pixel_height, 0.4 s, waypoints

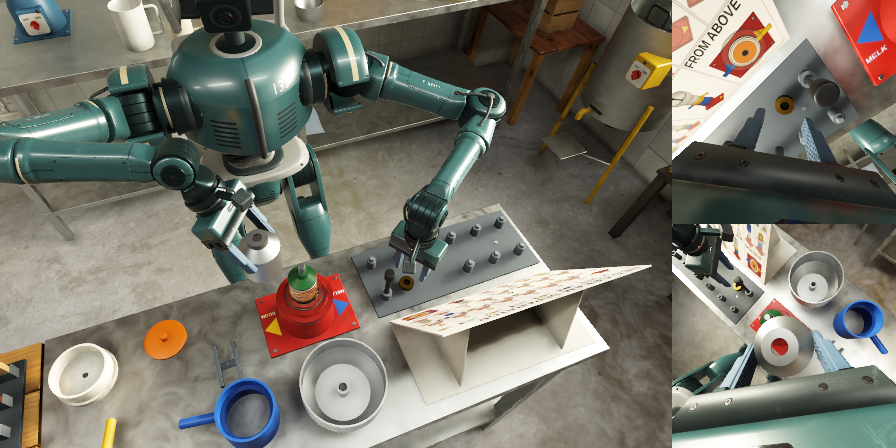R -134 640 431, 47 87 -14, -27 0 -96, 72. L 176 845 514, 0 100 0, -82 0 58, 52. Base. Camera 926, 0 80 60, 100 -1 0

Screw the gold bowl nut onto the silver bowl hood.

R258247287500500500489 L410272059501498498500 B500500500
